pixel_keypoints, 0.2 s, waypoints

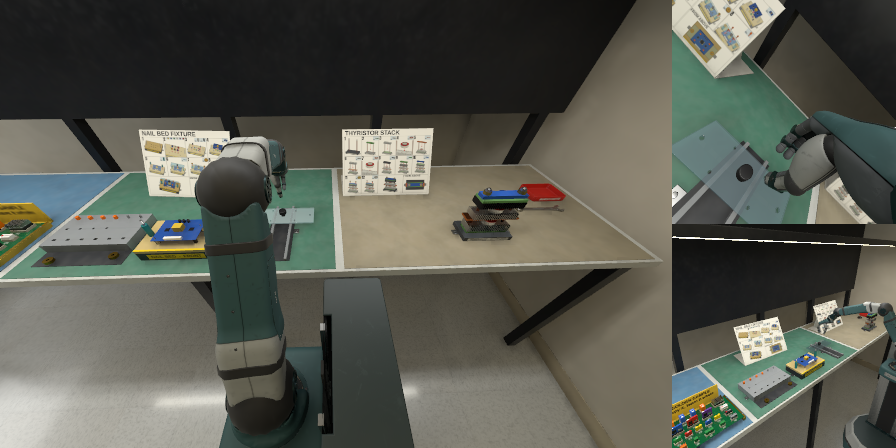R -214 -130 868, 0 73 68, -11 -68 72, 32, tips 15 23 125, 21 70 126, 4 70 126. Base. Head -92 43. Camera 648, 0 -73 -68

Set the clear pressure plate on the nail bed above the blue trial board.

R437410511442459505443445514t500495500i500505500m500505500 B500500500
